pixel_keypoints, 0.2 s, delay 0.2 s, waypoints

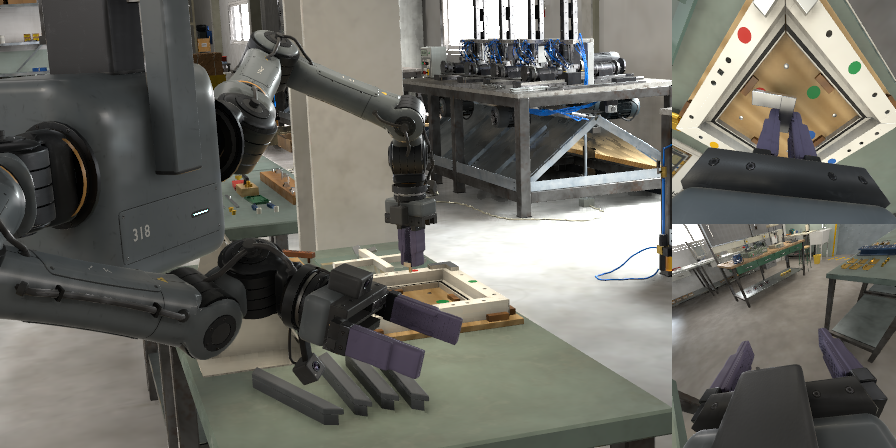R 93 118 989, 88 29 -39, -45 20 -87, 94. L 153 70 2003, 5 98 20, 73 10 -67, 17. Base. Camera 575, -6 -98 -20

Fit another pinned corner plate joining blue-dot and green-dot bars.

R487618500 L611469464617561467611559463 B500500500
